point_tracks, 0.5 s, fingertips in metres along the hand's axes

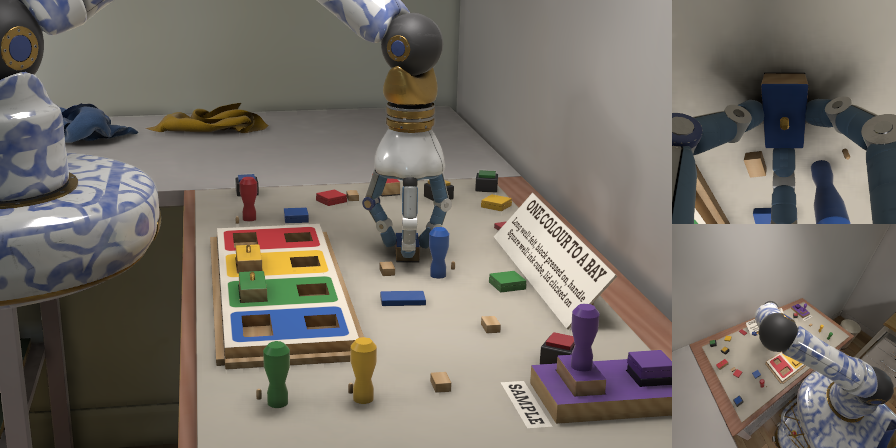R 92 20 1351, 0 94 33, 85 17 -50, 32, tips 0 -24 146, 21 12 147, -21 12 146. Base. Camera 507, 0 -94 -33
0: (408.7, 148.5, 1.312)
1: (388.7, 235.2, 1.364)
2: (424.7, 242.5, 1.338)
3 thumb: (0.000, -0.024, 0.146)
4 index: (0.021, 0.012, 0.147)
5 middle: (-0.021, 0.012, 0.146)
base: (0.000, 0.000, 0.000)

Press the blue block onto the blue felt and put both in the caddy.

0: (408.7, 146.4, 1.311)
1: (394.8, 234.5, 1.359)
2: (418.4, 239.3, 1.342)
3 thumb: (0.000, -0.003, 0.136)
4 index: (-0.004, -0.003, 0.131)
5 middle: (0.003, -0.002, 0.131)
